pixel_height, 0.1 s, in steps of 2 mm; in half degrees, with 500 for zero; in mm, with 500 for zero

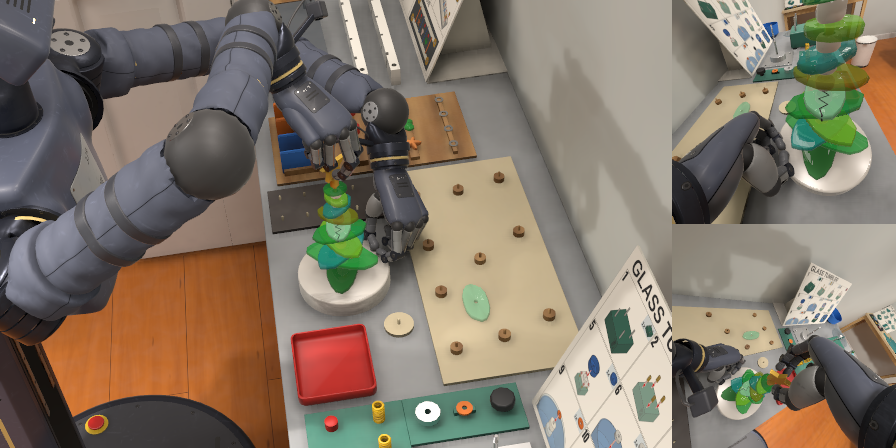R -79 947 1101, -2 100 2, 76 3 -64, 19, tips 15 29 124, 24 64 125, 7 62 125, -10 40 66, -22 39 60. L -29 1168 1132, -35 91 -23, -53 1 85, 0, tips 19 -38 104, 19 -55 105, 7 -44 72, -10 -41 64, -22 -40 58. Camera 2012, -5 69 72, 100 8 0

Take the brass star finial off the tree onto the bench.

R332162532497500498493t500504500i500496500m500495500r500500500l500500500 L375259417501500501500t498502502i499497502m500500500r500500499l500500499
